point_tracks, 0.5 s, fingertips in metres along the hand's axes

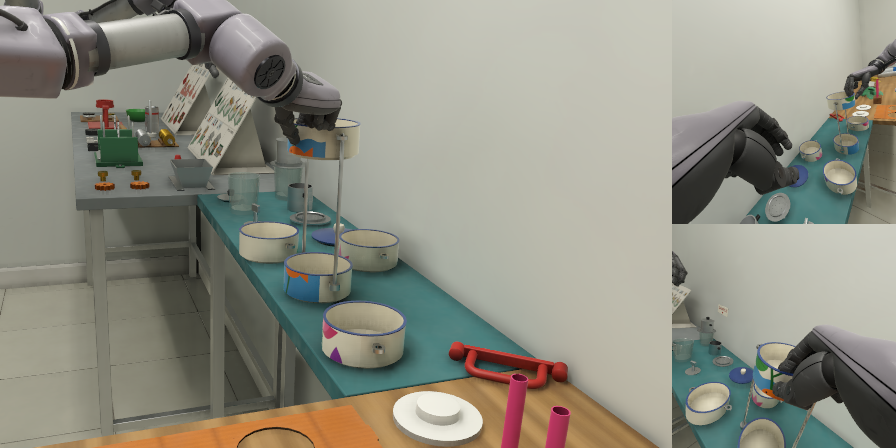R -54 -132 982, -8 64 76, 68 -52 52, 0, tips 15 39 124, 21 53 126, 5 52 125, -12 43 56, -28 40 51. L -230 -320 1365, 17 96 -22, -91 24 34, 25, tips 15 -27 125, 22 -67 126, 5 -67 125, -11 -40 66, -27 -37 60. Base. Camera 414, 5 -96 -28
0: (301.9, 66.5, 0.891)
1: (293.4, 136.5, 0.977)
2: (303.0, 130.3, 0.987)
3 thumb: (0.015, 0.039, 0.124)
4 index: (0.021, 0.053, 0.126)
5 middle: (0.005, 0.052, 0.125)
6 ring: (-0.012, 0.043, 0.056)
7 little: (-0.028, 0.040, 0.051)
10: (214.9, 14.8, 1.392)
11: (213.3, 70.4, 1.373)
12: (232.1, 63.3, 1.358)
13 thumb: (0.015, -0.027, 0.125)
14 index: (0.022, -0.067, 0.126)
15 middle: (0.005, -0.067, 0.125)
16 ring: (-0.011, -0.040, 0.066)
17 little: (-0.027, -0.037, 0.060)
base: (0.000, 0.000, 0.000)

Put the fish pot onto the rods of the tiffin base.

0: (302.2, 75.4, 0.894)
1: (293.7, 144.5, 0.980)
2: (303.4, 138.2, 0.991)
3 thumb: (0.017, 0.054, 0.118)
4 index: (0.020, 0.042, 0.121)
5 middle: (0.005, 0.047, 0.122)
7 little: (-0.028, 0.041, 0.051)
10: (214.9, 14.9, 1.392)
11: (213.3, 70.4, 1.373)
12: (232.1, 63.3, 1.358)
14 index: (0.022, -0.066, 0.126)
15 middle: (0.005, -0.066, 0.125)
16 ring: (-0.011, -0.040, 0.067)
17 little: (-0.027, -0.038, 0.060)
